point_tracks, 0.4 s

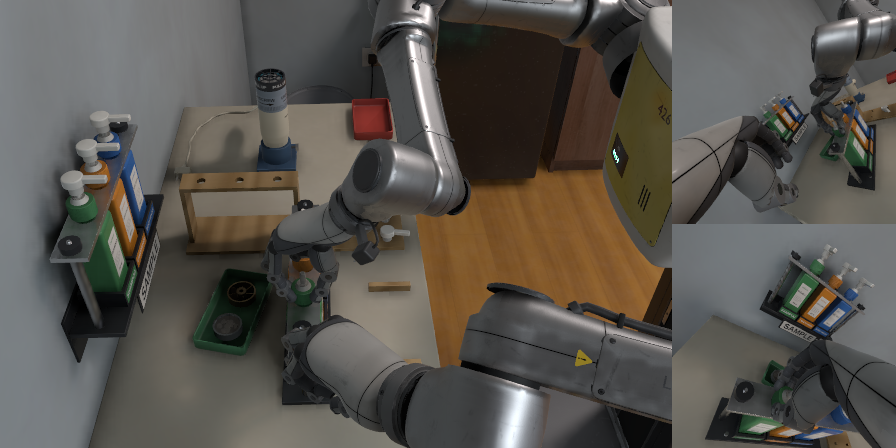R -44 91 918, 0 76 65, -95 -20 23, 20, tips 16 34 133, 26 65 134, 8 75 136, -11 46 60. L -11 162 689, -29 49 82, 66 73 -20, 30, tips 15 -28 134, 26 -73 135, 7 -74 135, -11 -43 71. Base. Camera 1638, -2 -75 -66
0: (298.9, 222.8, 0.839)
1: (316.3, 293.5, 0.913)
2: (288.4, 286.9, 0.922)
3: (0.016, 0.034, 0.133)
4: (0.026, 0.065, 0.134)
5: (0.008, 0.075, 0.136)
6: (-0.011, 0.046, 0.060)
10: (362.4, 342.2, 0.590)
11: (340.4, 402.0, 0.684)
12: (308.3, 364.1, 0.694)
13: (0.015, -0.028, 0.134)
14: (0.026, -0.073, 0.135)
15: (0.007, -0.074, 0.135)
16: (-0.011, -0.043, 0.071)
base: (0.000, 0.000, 0.000)

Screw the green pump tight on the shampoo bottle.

0: (299.9, 220.3, 0.843)
1: (311.8, 290.6, 0.917)
2: (295.2, 283.0, 0.928)
3: (0.018, 0.053, 0.126)
4: (0.024, 0.058, 0.132)
5: (0.006, 0.060, 0.131)
10: (363.1, 339.1, 0.591)
11: (341.1, 399.7, 0.684)
12: (308.7, 361.5, 0.694)
13: (0.014, -0.027, 0.134)
base: (0.000, 0.000, -0.001)
